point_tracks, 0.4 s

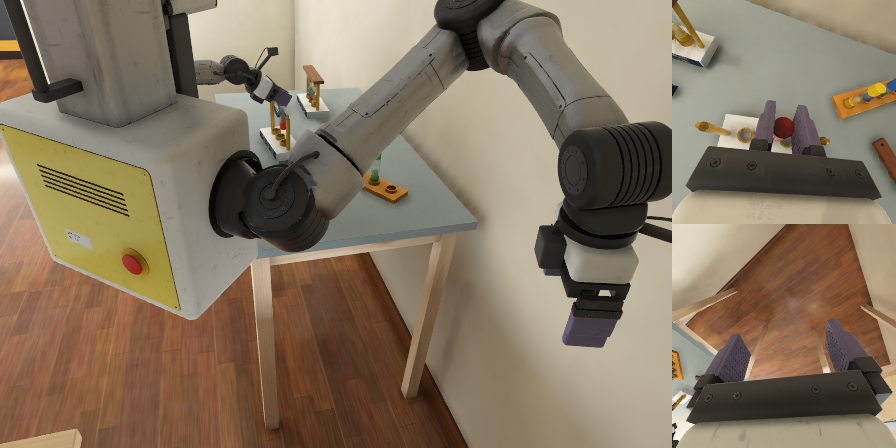R 267 84 503, 10 79 61, -17 61 -77, 94. L -158 -385 1356, 74 28 61, 40 55 -73, 23. Base. Camera 658, 5 -81 -58
0: (599.0, 212.3, 0.430)
1: (560.3, 263.0, 0.547)
2: (584.9, 338.7, 0.459)
10: (249.4, 77.9, 1.282)
11: (285.4, 99.1, 1.340)
12: (281.0, 94.4, 1.372)
base: (0.000, 0.000, 0.000)

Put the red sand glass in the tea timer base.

0: (599.3, 212.3, 0.430)
1: (560.5, 263.1, 0.547)
2: (585.2, 338.7, 0.459)
10: (246.2, 79.5, 1.298)
11: (281.4, 99.9, 1.359)
12: (278.2, 96.3, 1.383)
